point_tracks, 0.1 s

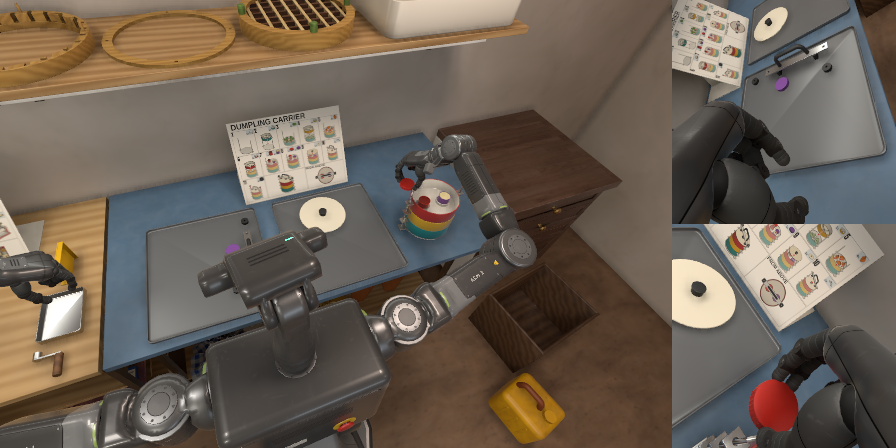R 232 -136 1098, -6 62 79, -73 -57 39, 40, tips 15 18 124, 24 73 126, 6 73 126, -10 43 56, -22 42 51. L -616 153 753, -5 62 78, -75 49 -44, 18, tips 15 -23 124, 15 -70 125, 6 -44 74, -10 -40 66, -22 -40 59. Base. Camera 985, 5 -62 -78
0: (415.7, 152.1, 1.004)
1: (414.3, 185.9, 1.086)
2: (399.2, 176.2, 1.110)
3: (0.015, 0.018, 0.124)
4: (0.024, 0.073, 0.126)
5: (0.006, 0.073, 0.126)
6: (-0.010, 0.043, 0.056)
7: (-0.022, 0.042, 0.051)
10: (21.6, 263.3, 0.659)
11: (48.0, 297.0, 0.744)
12: (67.3, 287.0, 0.761)
13: (0.015, -0.023, 0.124)
14: (0.015, -0.070, 0.125)
15: (0.006, -0.044, 0.074)
16: (-0.010, -0.040, 0.066)
17: (-0.022, -0.040, 0.059)
base: (0.000, 0.000, 0.000)

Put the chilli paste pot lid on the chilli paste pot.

0: (436.0, 153.2, 1.011)
1: (431.3, 185.5, 1.096)
2: (419.7, 178.3, 1.114)
3: (0.016, 0.032, 0.122)
4: (0.023, 0.066, 0.125)
5: (0.006, 0.065, 0.124)
6: (-0.010, 0.044, 0.055)
7: (-0.021, 0.041, 0.052)
10: (21.5, 263.2, 0.659)
11: (48.0, 296.9, 0.744)
12: (67.2, 287.0, 0.761)
13: (0.015, -0.023, 0.125)
15: (0.006, -0.043, 0.074)
17: (-0.021, -0.040, 0.059)
